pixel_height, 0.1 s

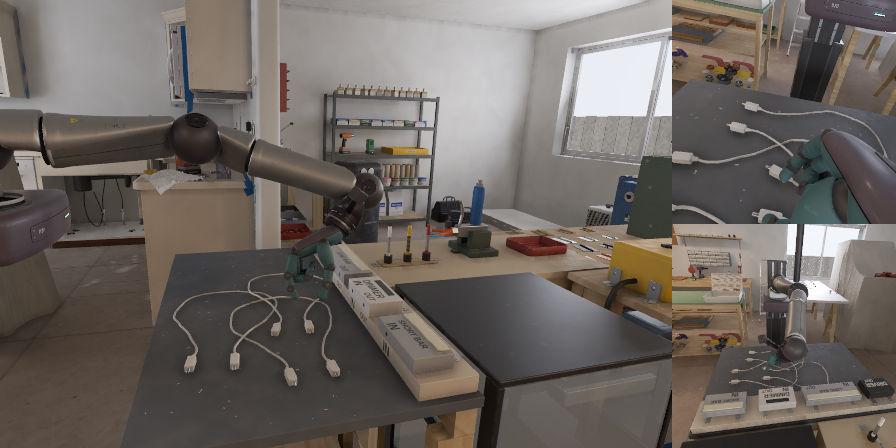R -43 319 721, 3 90 -44, -100 0 -7, 21, tips 15 21 124, 15 72 125, 6 43 74, -10 40 66, -22 39 60. Base. Camera 394, 1 25 97, 100 -3 0

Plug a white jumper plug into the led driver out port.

R313300055496482499499t500500500i500500500m500500500l500501500 B500500500
